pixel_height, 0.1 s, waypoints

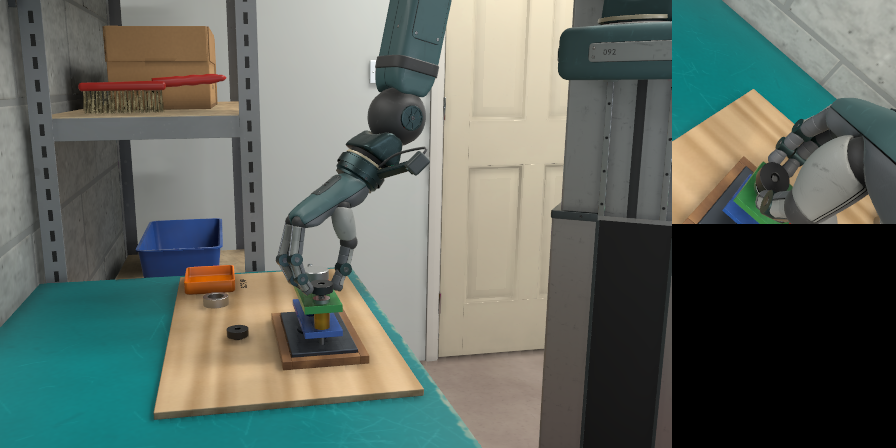R -21 243 805, 2 99 -14, -96 -2 -29, 24, tips 15 27 124, 24 67 125, 6 65 125. Base. Camera 350, 0 21 98, 100 1 0

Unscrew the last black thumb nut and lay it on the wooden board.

R320279109515479506485t501508498i499495499m500496499 B500500500
